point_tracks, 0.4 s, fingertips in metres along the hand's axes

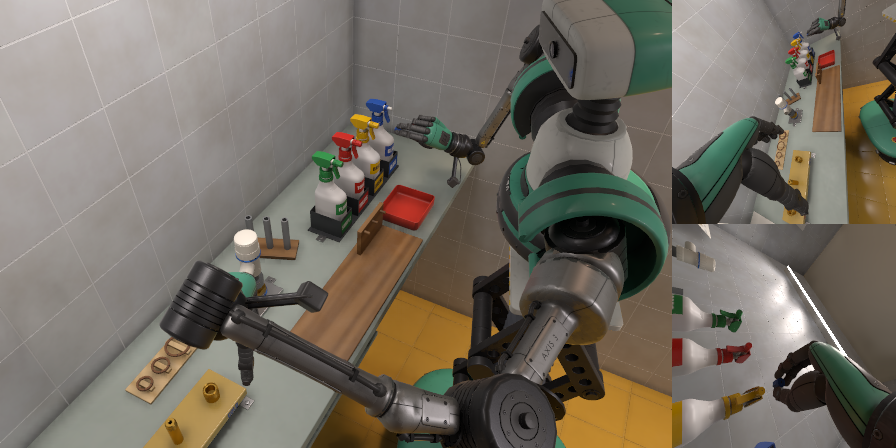R 181 -258 1430, -90 -31 31, -30 -7 -95, 8, tips 15 35 125, 24 60 126, 6 57 125, -10 41 59, -21 41 53. L -117 148 679, 1 74 67, 11 66 -74, 96, tips 15 12 123, 21 -106 124, 4 -106 125, -13 -107 122, -28 -104 102. Base. Camera 1823, -2 -74 -67
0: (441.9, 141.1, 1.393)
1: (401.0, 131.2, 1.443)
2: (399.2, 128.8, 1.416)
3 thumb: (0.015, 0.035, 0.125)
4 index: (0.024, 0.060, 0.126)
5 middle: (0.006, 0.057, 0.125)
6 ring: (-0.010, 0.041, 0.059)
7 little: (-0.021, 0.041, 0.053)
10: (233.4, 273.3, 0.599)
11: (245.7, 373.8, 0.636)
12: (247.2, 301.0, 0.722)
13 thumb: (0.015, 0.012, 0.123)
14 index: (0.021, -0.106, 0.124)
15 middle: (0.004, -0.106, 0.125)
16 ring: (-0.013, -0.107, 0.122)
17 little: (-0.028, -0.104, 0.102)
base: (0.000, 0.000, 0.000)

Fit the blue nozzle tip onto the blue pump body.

0: (444.9, 122.9, 1.461)
1: (405.7, 113.2, 1.507)
2: (404.6, 111.3, 1.488)
3 thumb: (0.016, 0.043, 0.123)
4 index: (0.024, 0.056, 0.125)
5 middle: (0.006, 0.054, 0.125)
10: (233.5, 273.5, 0.599)
11: (245.8, 374.0, 0.636)
12: (247.3, 301.2, 0.722)
